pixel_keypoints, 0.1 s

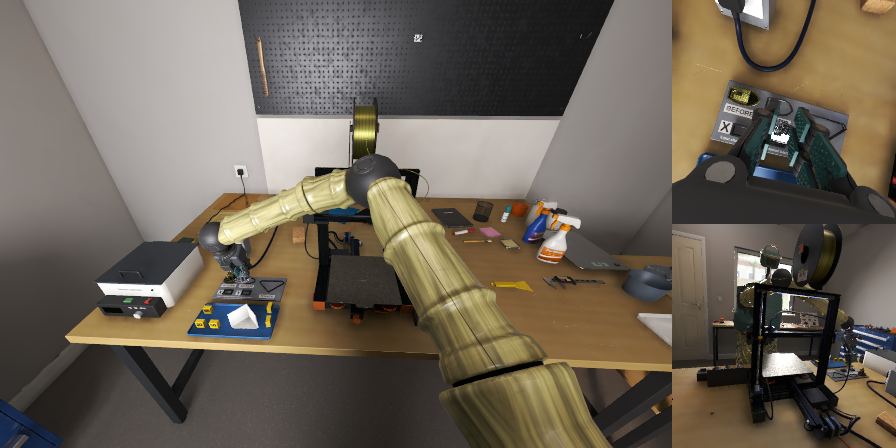R -344 166 882, 2 56 83, 100 2 -4, 22. Base. Camera 699, 0 -86 -52

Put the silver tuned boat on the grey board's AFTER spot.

R397541522405563519413563520 B500500500
